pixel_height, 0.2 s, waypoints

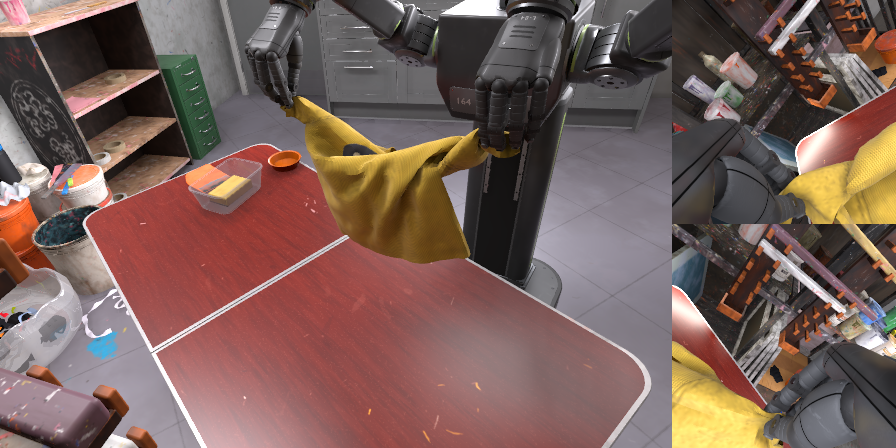R -92 215 589, -1 100 0, -59 -1 -81, 0, tips 12 33 105, 19 44 106, 2 40 106, -10 38 103, -23 40 92. L 145 216 414, 0 100 0, 59 0 81, 0, tips 12 -31 105, 18 -42 105, 4 -42 106, -10 -39 103, -23 -40 92. Base. Camera 619, -6 60 80, 99 10 0

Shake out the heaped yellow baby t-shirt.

R284118374t506538476i497478489m503488492r500500500l500500500 L491164373500500500500t506461476i497523487m501513492r500499500l500499500 B500500500
